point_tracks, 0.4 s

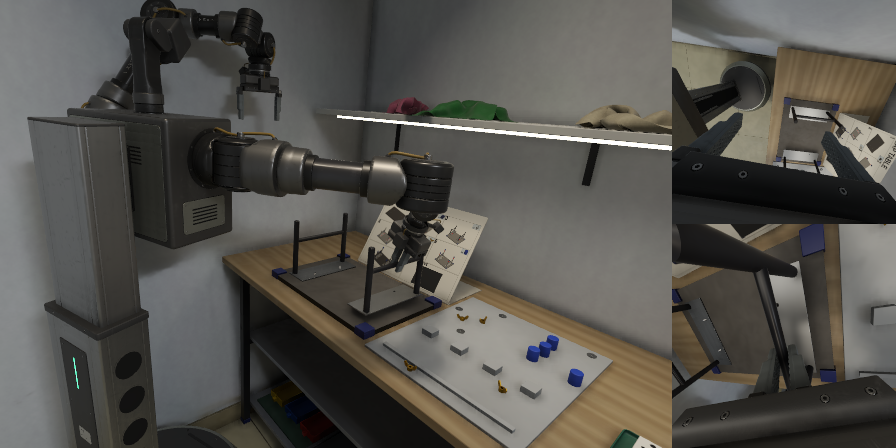R 171 117 1115, -27 81 52, 57 57 -59, 13. L -243 -342 1252, -6 96 29, 83 -11 55, 110. Base. Camera 573, 6 -96 -29
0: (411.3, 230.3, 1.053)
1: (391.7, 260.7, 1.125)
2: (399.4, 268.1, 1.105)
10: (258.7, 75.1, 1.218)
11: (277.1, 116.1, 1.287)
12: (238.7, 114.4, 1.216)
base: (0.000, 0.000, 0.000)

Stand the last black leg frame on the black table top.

0: (411.4, 233.2, 1.053)
1: (393.1, 264.5, 1.122)
2: (397.8, 269.1, 1.110)
10: (258.5, 75.0, 1.218)
11: (276.9, 116.0, 1.287)
12: (238.5, 114.3, 1.216)
